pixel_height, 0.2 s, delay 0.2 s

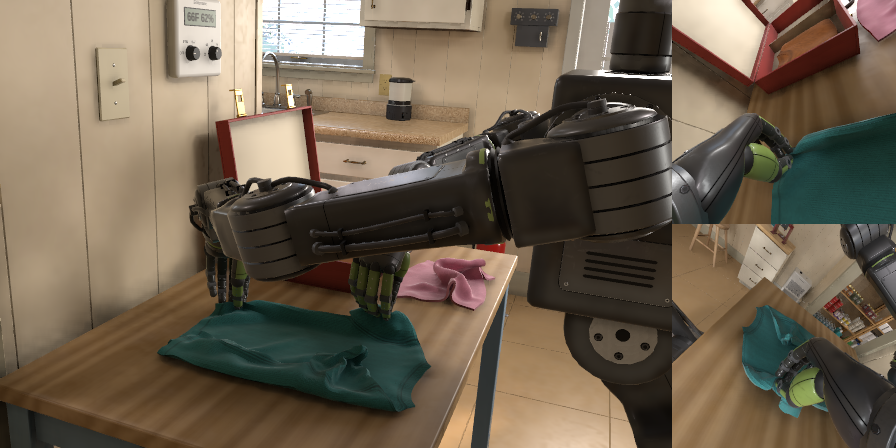R 98 410 954, -3 100 -5, -46 -6 -89, 0, tips 16 43 121, 21 57 124, 5 56 124, -12 53 121, -28 56 109. L -147 429 1010, 0 100 -1, 4 -1 -100, 0, tips 16 -42 123, 21 -56 125, 4 -56 124, -13 -52 121, -27 -54 109. Base. Camera 461, 1 27 96, 100 -4 0

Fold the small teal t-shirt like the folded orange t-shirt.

R381301074495500502500t501509497i499493498m500498499r500501500l500499500 L232292051494505500500t501490496i499507497m500503499r500500500l500500500 B500500500
